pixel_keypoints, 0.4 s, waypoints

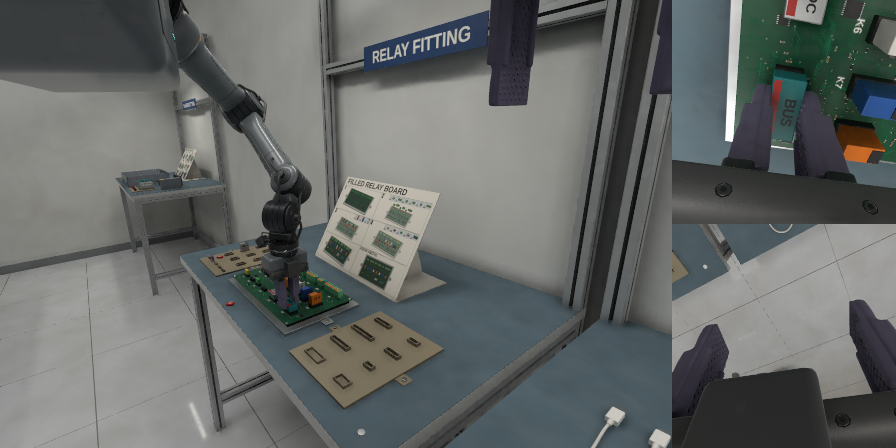R 145 -87 212, 4 96 28, 34 25 -91, 94. L -114 183 843, 4 96 27, 82 -19 54, 21. Base. Camera 443, -4 -96 -28

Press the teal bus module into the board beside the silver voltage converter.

R774065499 L448547503456616496448620509 B500500500
